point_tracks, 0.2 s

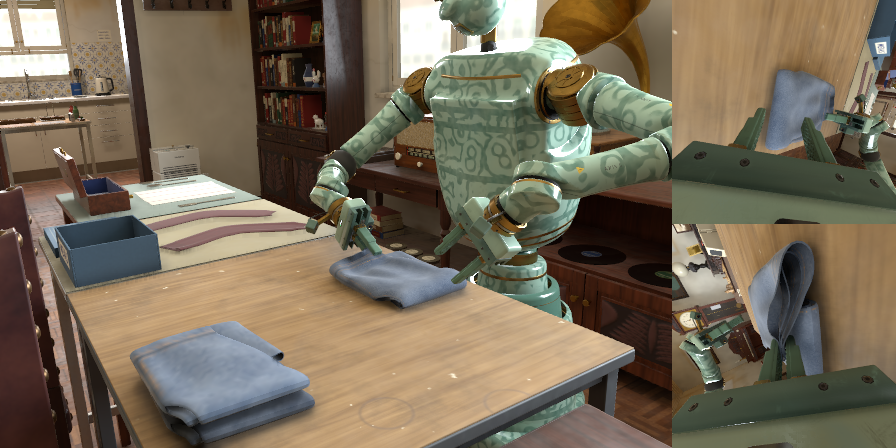R 82 62 1265, 47 64 -61, -20 75 63, 7. L 204 70 1050, -53 60 59, -41 -80 44, 51. Base. Camera 443, -4 -96 -27
0: (346.3, 216.5, 1.339)
1: (374.9, 247.2, 1.257)
2: (371.8, 256.5, 1.274)
10: (496.7, 221.3, 0.979)
11: (440.0, 246.0, 1.066)
12: (460.0, 279.1, 1.035)
base: (0.000, 0.000, 0.000)

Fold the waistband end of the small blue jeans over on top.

0: (346.8, 216.4, 1.336)
1: (376.4, 244.7, 1.249)
2: (371.6, 259.0, 1.276)
10: (496.7, 221.4, 0.979)
11: (440.0, 246.0, 1.066)
12: (460.0, 279.1, 1.035)
